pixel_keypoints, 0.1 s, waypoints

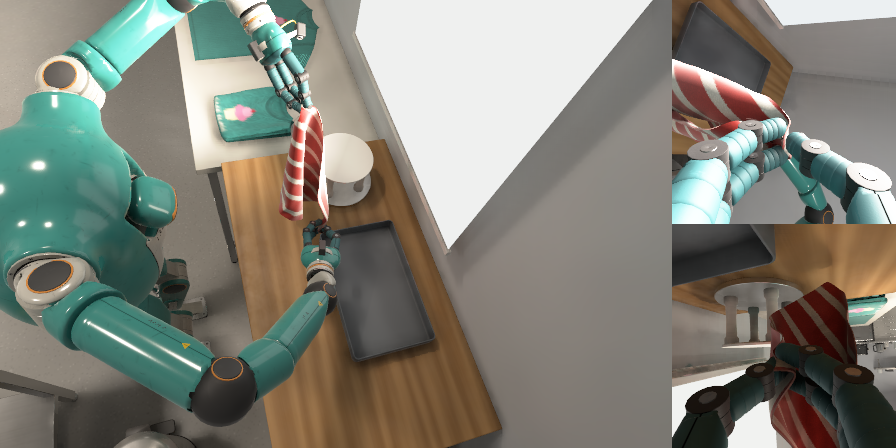R -37 9 1037, -1 -62 79, -99 -8 -8, 0, tips 0 -5 146, 12 2 147, -12 6 147. L -63 -234 799, 48 83 27, 48 1 -88, 0, tips 0 10 146, 12 -7 148, -12 -4 146. Base. Camera 1059, 11 -47 -87

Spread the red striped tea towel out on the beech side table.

R483553500488505500480504500t500530480i500476485m500477487 L435228501469315500464319500t500469480i500527485m500522488 B500500500
